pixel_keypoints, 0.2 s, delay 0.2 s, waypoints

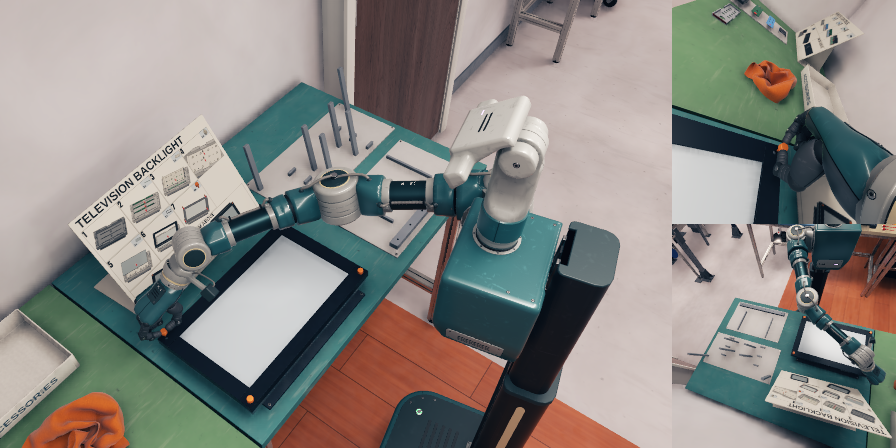R -375 237 1303, -5 69 72, -78 43 -46, 3, tips 18 33 106, 18 58 108, 7 44 67, -10 41 59, -22 41 53. Base. Camera 1205, -1 -65 -76

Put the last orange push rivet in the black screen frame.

R319612501331658500325664502t500500499i500497499m500500500r500500501l500499501 B500500500
